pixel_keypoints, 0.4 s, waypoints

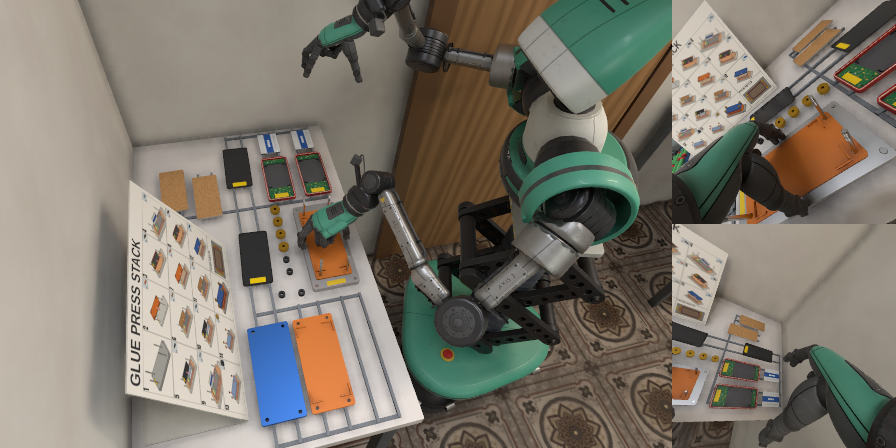R -7 -337 1052, -6 62 78, -99 -15 4, 96, tips 15 -12 123, 23 106 124, 6 106 125, -10 40 71, -21 38 70. L -27 37 1142, -6 63 78, 97 -15 20, 93, tips 16 7 124, 23 -101 125, 6 -101 125, -10 -40 66, -22 -39 60. Base. Camera 948, 6 -62 -78

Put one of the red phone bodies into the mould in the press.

R499200500t500500500i500500500m500500500r500500495l500501490 L491469493t500501500i500500500m500500500r500500499l500500500
